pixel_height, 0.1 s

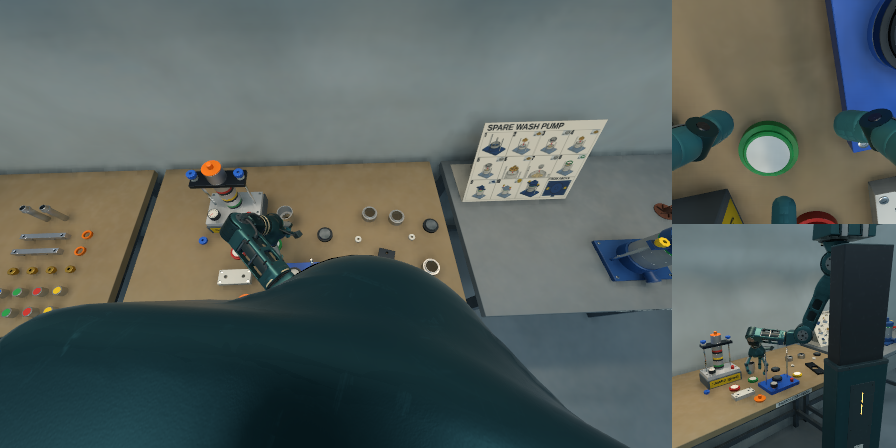R -201 803 325, 0 100 0, -67 0 -74, 76, tips 0 -46 153, 40 23 153, -40 23 152. Base. Camera 868, 0 89 45, 100 0 0

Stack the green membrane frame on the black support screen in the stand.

R272240052501509500501t500500500i500500500m500500500 B500500500
